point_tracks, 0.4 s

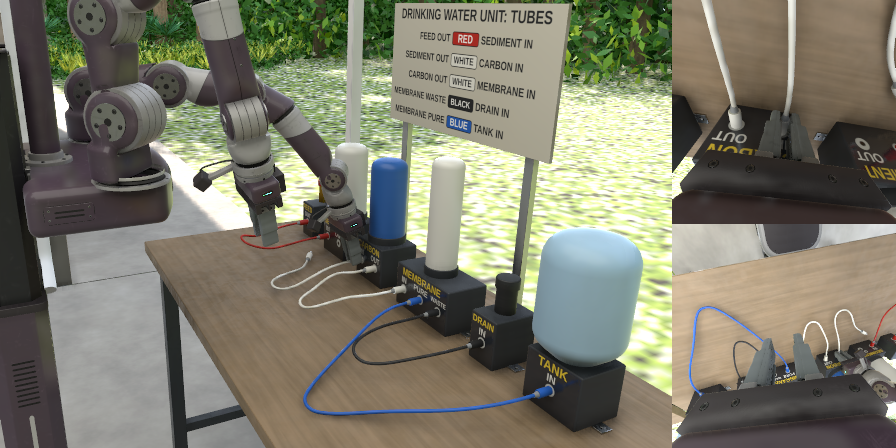R -125 16 1141, 9 82 57, -47 -47 74, 28. L 44 83 1582, 22 88 42, -45 -29 84, 14. Base. Camera 636, 2 -95 -32
0: (254.1, 173.9, 1.072)
1: (270.1, 238.4, 1.123)
2: (259.6, 225.5, 1.158)
10: (342.6, 213.7, 1.532)
11: (349.8, 254.5, 1.596)
12: (356.3, 259.1, 1.568)
base: (0.000, 0.000, 0.000)

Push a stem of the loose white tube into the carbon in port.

0: (256.4, 174.1, 1.074)
1: (272.1, 238.6, 1.125)
2: (261.5, 225.7, 1.160)
10: (343.6, 214.2, 1.534)
11: (352.0, 255.9, 1.593)
12: (355.8, 258.6, 1.576)
base: (0.001, 0.000, 0.000)
